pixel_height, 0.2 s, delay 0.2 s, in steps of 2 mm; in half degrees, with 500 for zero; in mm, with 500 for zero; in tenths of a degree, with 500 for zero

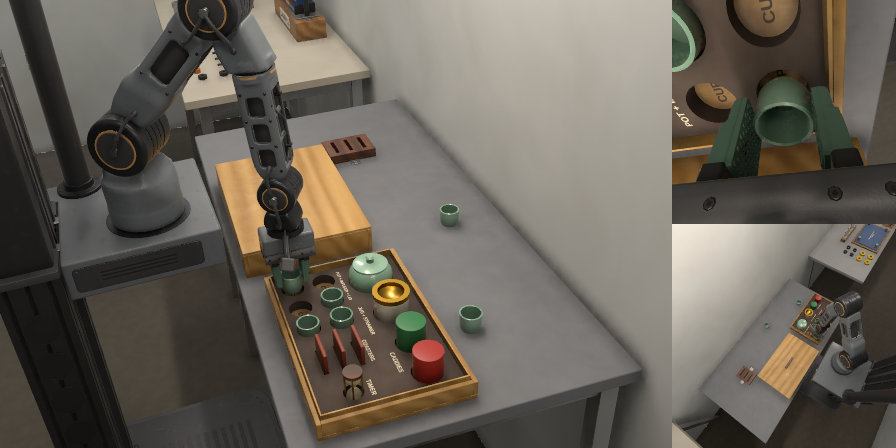R -147 861 1154, -1 100 0, -96 -1 -28, 41. Base. Camera 1725, -4 55 84, 100 7 0

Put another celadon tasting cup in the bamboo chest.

R290278427500500500496 B500500500
